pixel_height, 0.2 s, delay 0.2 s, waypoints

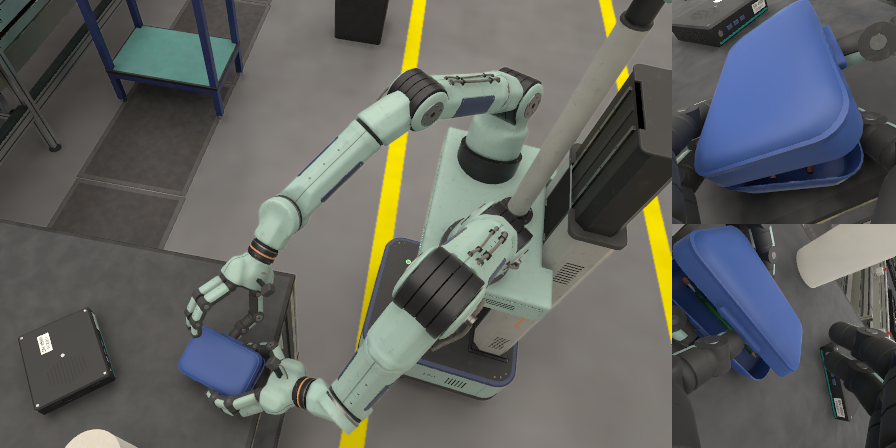R -200 972 368, -49 56 -67, -70 -71 -9, 76, tips 0 -48 176, 15 50 178, -15 50 178. L -164 1049 301, -82 47 34, 45 15 88, 98, tips 0 61 176, 15 -63 178, -15 -55 178. Camera 1074, 4 83 55, 100 -5 0

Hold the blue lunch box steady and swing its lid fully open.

R213333096500501500502t500498500i500500500m500500500 L234371021496500501503t500502500i500499500m500499500
